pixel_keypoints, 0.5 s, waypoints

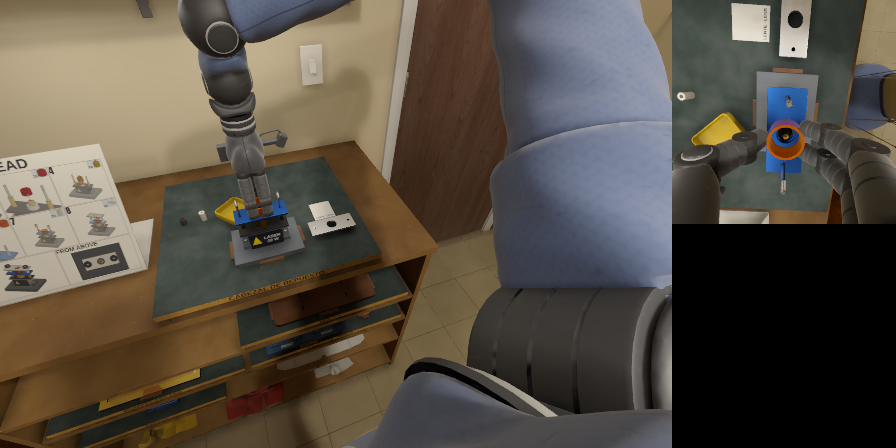R -177 -49 667, 0 71 70, 33 66 -67, 34, tips 0 -29 177, 15 27 178, -15 27 178. Base. Camera 587, 0 -71 -70

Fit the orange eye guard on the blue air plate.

R408389483418447491423473479t500493500i500507500m500506500
